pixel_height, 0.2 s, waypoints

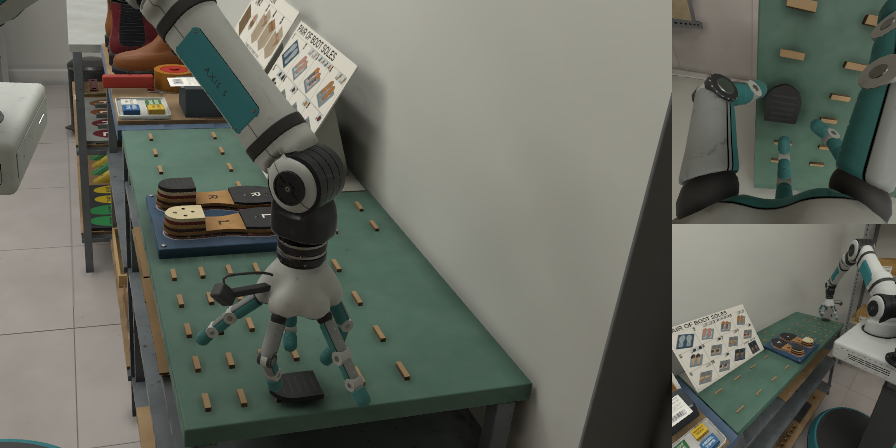R -6 592 847, 0 100 0, 46 0 89, 74, tips 0 -45 147, 113 -37 129, 26 37 146, -26 37 146, -112 -36 130. Base. Camera 641, 3 42 91, 100 -8 0

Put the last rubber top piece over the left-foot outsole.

R293360050t500501500i500500500m500500500r500499500l499500499 B500500500
